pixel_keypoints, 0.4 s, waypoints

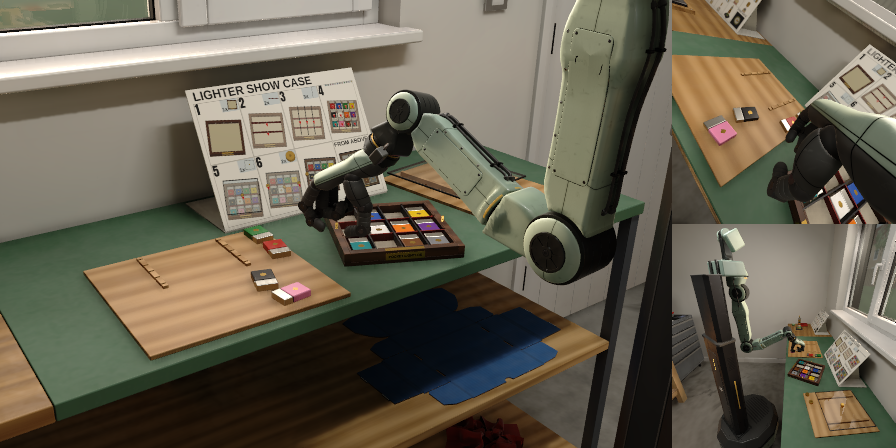R -1 19 1340, -5 95 30, -87 -19 46, 23, tips 22 27 129, 22 86 131, 8 52 89, -14 48 79. Base. Camera 629, 1 -92 -40

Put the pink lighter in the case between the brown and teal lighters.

R475458447471569437452554448t500500500i500500500m500500500r500500500 B500500500
